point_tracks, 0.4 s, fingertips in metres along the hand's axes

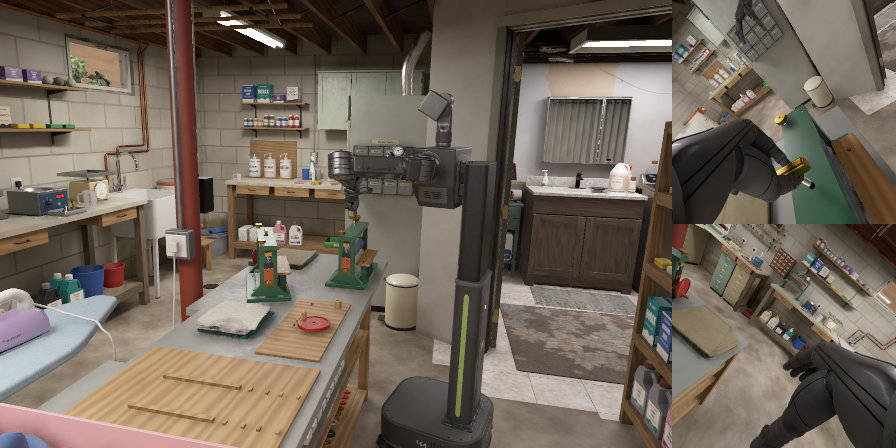R 210 -236 2545, -20 97 15, -97 -22 12, 80, tips 13 -7 104, 17 86 105, 3 85 105, -11 86 102, -23 85 87. L 84 -35 2085, 2 97 25, -2 25 -97, 0, tips 13 -31 104, 13 -51 105, 5 -37 53, -9 -35 47, -18 -35 43. Base. Camera 667, 2 -98 -20
0: (378.4, 157.7, 2.527)
1: (382.7, 181.5, 2.539)
2: (364.7, 177.6, 2.552)
3 thumb: (0.013, -0.007, 0.104)
4 index: (0.017, 0.086, 0.105)
5 middle: (0.003, 0.085, 0.105)
6 ring: (-0.011, 0.086, 0.102)
7 little: (-0.023, 0.085, 0.087)
10: (353.7, 188.7, 2.054)
11: (353.9, 215.8, 2.075)
12: (353.8, 214.7, 2.094)
13 thumb: (0.013, -0.031, 0.104)
14 index: (0.013, -0.051, 0.105)
15 middle: (0.005, -0.037, 0.053)
16 ring: (-0.009, -0.035, 0.047)
17 little: (-0.018, -0.035, 0.043)
base: (0.000, 0.000, 0.000)

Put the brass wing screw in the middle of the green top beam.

0: (378.4, 157.7, 2.527)
1: (382.8, 181.4, 2.539)
2: (364.7, 177.6, 2.551)
3 thumb: (0.013, -0.008, 0.104)
5 middle: (0.003, 0.086, 0.105)
6 ring: (-0.011, 0.087, 0.102)
10: (354.1, 190.9, 2.056)
11: (354.0, 218.0, 2.076)
12: (354.0, 216.9, 2.095)
13 thumb: (0.015, -0.045, 0.099)
14 index: (0.015, -0.036, 0.099)
15 middle: (0.005, -0.038, 0.053)
